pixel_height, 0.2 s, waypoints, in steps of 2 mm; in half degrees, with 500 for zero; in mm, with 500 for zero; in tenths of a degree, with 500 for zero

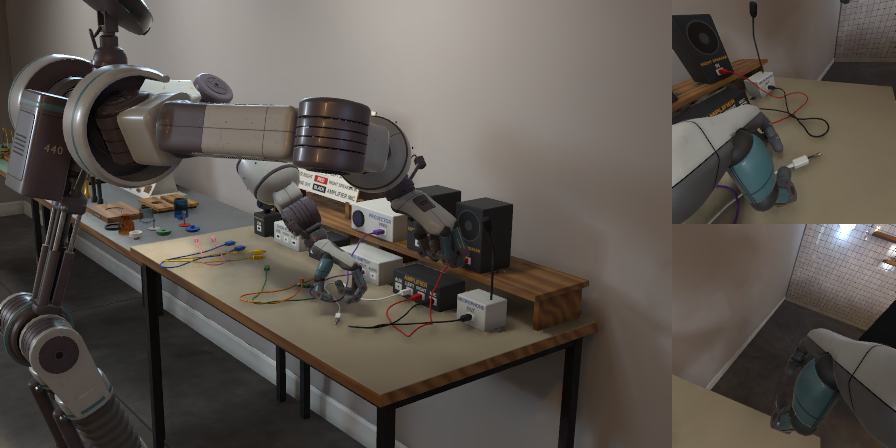R 227 534 1672, 21 97 15, 58 0 -81, 20, tips 24 30 133, 25 86 135, 9 54 93. L 8 740 1991, -6 93 -37, -99 0 15, 15, tips 24 -33 133, 26 -83 135, 9 -54 93. Base. Camera 1571, 0 26 97, 100 0 0

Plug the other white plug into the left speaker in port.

R443264518500500500499t500500500i500500500m500500499 L338305413500495500501t500500500i499500500m500500499 B500500500
